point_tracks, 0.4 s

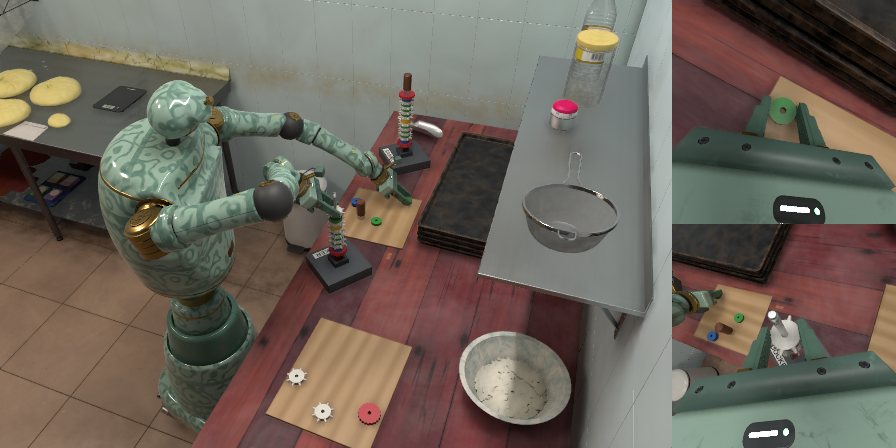R -4 -46 1666, 73 45 51, 13 65 -75, 37. L 254 -94 2047, 73 54 42, -7 66 -74, 36. Base. Camera 2120, -4 -75 -66
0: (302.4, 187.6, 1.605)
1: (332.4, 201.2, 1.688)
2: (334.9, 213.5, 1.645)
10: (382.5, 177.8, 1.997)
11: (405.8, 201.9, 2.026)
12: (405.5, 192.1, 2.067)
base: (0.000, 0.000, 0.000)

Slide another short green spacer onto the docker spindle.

0: (302.9, 192.3, 1.615)
1: (332.8, 205.8, 1.697)
2: (335.1, 217.6, 1.656)
10: (382.5, 178.0, 1.997)
11: (405.9, 201.6, 2.028)
12: (405.5, 192.8, 2.066)
